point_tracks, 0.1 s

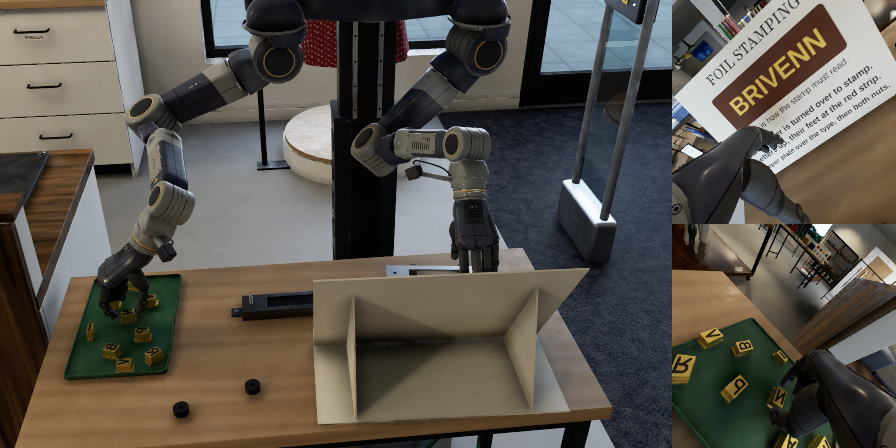R -401 165 1411, 1 84 54, -94 18 -28, 19, tips 15 23 124, 15 71 125, 7 44 74, -10 40 66, -21 39 60. L 234 90 1375, 0 84 54, -8 -54 84, 96, tips 15 12 123, 21 -106 124, 4 -106 125, -13 -107 122, -28 -104 102. Base. Camera 927, -1 -84 -54
0: (114.9, 257.8, 1.347)
1: (135.7, 307.0, 1.416)
2: (114.8, 311.4, 1.405)
3: (0.015, 0.023, 0.124)
4: (0.015, 0.071, 0.125)
5: (0.007, 0.044, 0.074)
6: (-0.010, 0.040, 0.066)
7: (-0.021, 0.039, 0.060)
10: (467.0, 216.8, 1.310)
11: (454.1, 253.5, 1.424)
12: (467.8, 290.4, 1.326)
13: (0.015, 0.012, 0.123)
14: (0.021, -0.106, 0.124)
15: (0.004, -0.106, 0.125)
16: (-0.013, -0.107, 0.122)
17: (-0.028, -0.104, 0.102)
base: (0.000, 0.000, 0.000)

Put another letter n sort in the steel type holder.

0: (116.0, 260.1, 1.349)
1: (136.7, 309.0, 1.419)
2: (115.8, 313.5, 1.408)
3: (0.015, 0.024, 0.124)
10: (467.1, 216.9, 1.310)
11: (454.1, 253.6, 1.423)
12: (467.8, 290.5, 1.326)
